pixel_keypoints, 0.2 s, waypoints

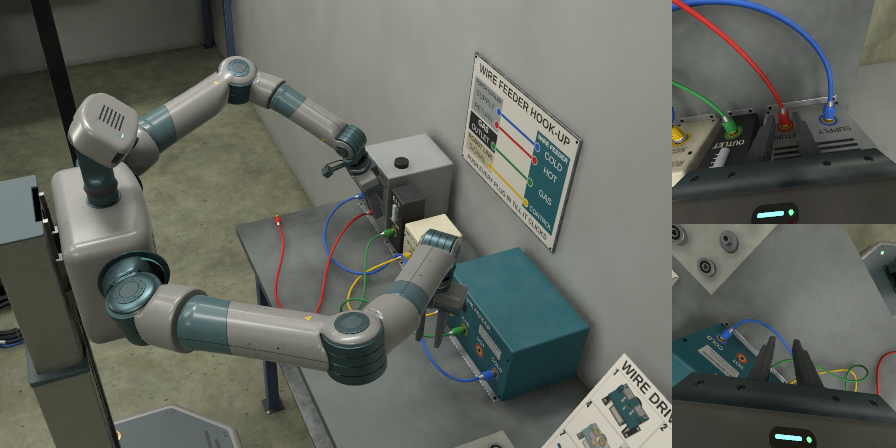R 205 249 1632, 0 77 64, -90 -28 34, 32. L 110 -41 2099, 29 66 69, -37 -59 72, 32. Base. Camera 1364, 0 -77 -63

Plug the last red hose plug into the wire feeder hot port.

R573580531580640532558630530 L524425494532461496540479493 B499500501
